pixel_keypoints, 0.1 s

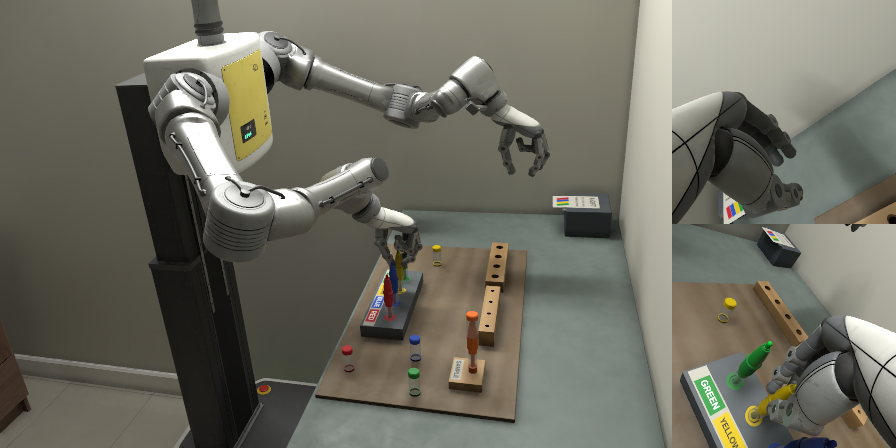R 139 80 1416, 12 90 42, 96 -21 17, 6, tips 16 35 134, 26 56 135, 6 60 133, -11 47 60. L 420 -125 1448, 10 90 42, -95 -3 30, 28, tips 15 -29 134, 26 -72 136, 7 -73 135, -11 -44 71. Camera 793, -10 -90 -42

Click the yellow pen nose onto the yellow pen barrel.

R557489504557563504565560503t502521493i498492497m500492498r500500500 L685339500672416500697416499t500500500i500500500m500501499r500500500
